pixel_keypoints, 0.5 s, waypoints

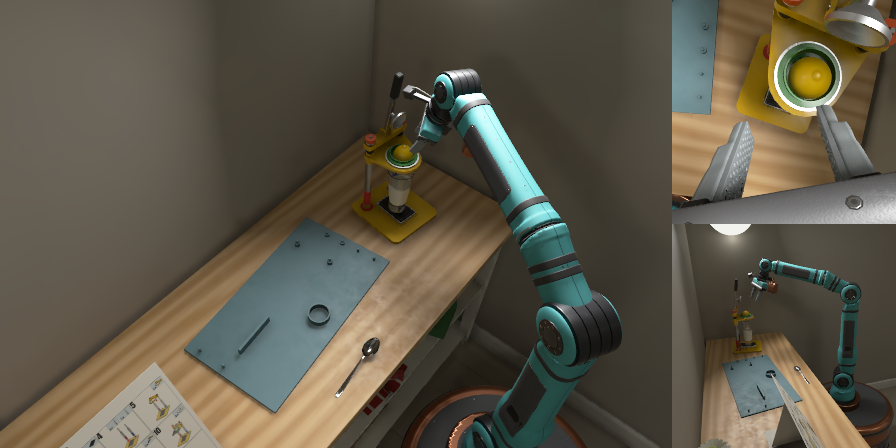R 206 -213 1440, -26 35 90, 27 -87 42, 51. Base. Camera 1347, 0 -64 -77

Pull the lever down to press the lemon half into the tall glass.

R554266485552334482536305481 B500500500
